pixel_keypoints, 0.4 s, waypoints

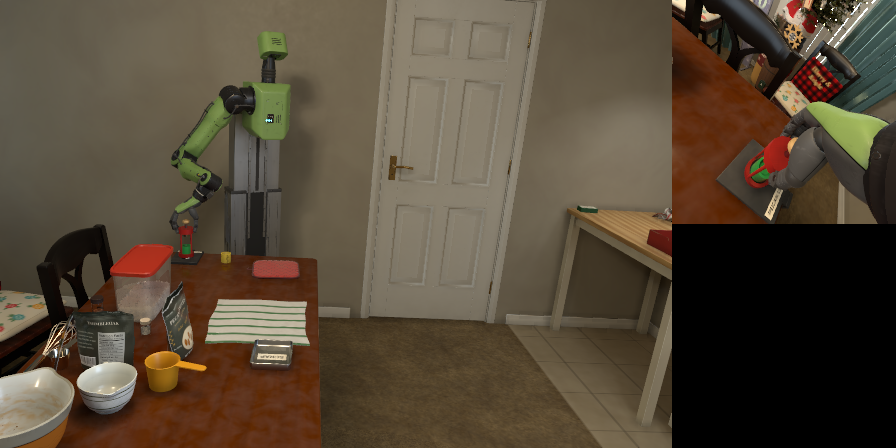R -608 23 2101, -5 96 28, -98 1 -21, 52, tips 14 11 124, 21 77 125, 4 79 125, -12 75 122. Base. Camera 773, 6 -96 -28

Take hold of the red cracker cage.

R350464500356508495342506504t505526496i500491499m501495499r500500500 B500500500
